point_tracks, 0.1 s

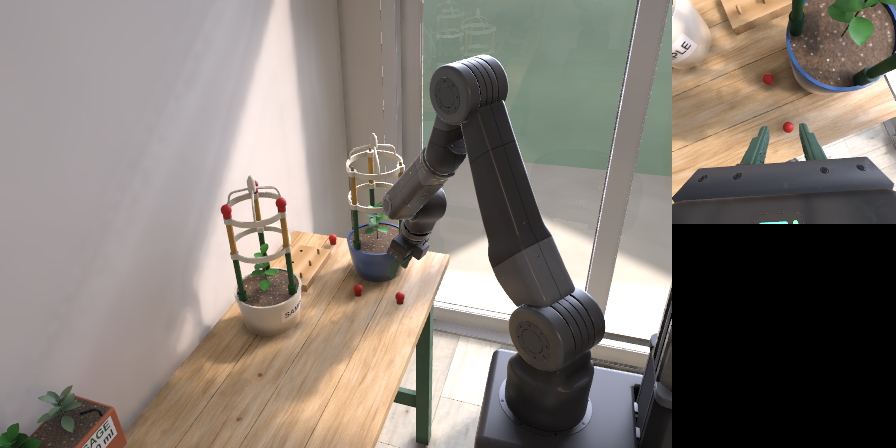R 155 110 1493, -21 70 68, 64 -43 64, 42. Base. Camera 988, -7 -85 -52
0: (411.6, 233.9, 1.411)
1: (390.1, 273.1, 1.473)
2: (404.5, 261.0, 1.513)
base: (0.000, 0.000, 0.000)

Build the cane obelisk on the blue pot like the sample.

0: (412.5, 246.0, 1.433)
1: (391.3, 284.0, 1.496)
2: (405.4, 271.8, 1.536)
